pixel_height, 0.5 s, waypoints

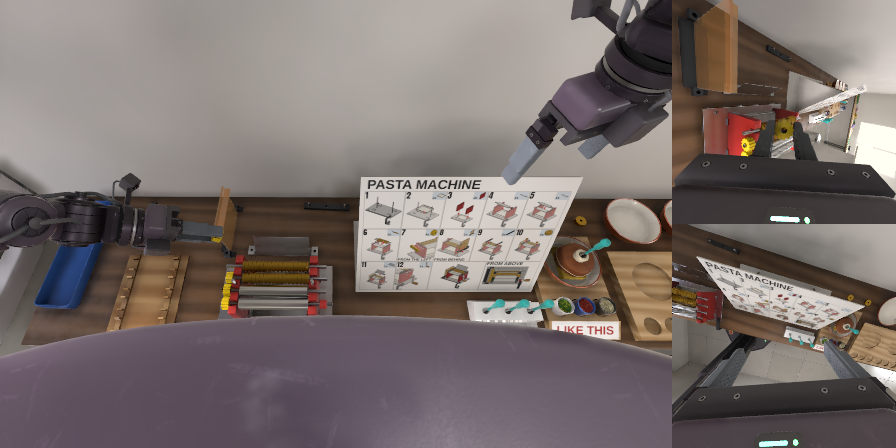R 277 330 259, 0 100 0, 94 0 34, 110. L -239 568 266, 78 60 17, 61 -80 -1, 24. Base. Head 0 63. Camera 768, 0 89 45, 100 0 0

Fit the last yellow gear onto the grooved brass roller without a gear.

R552159438 L184250191500500458476 B500500500
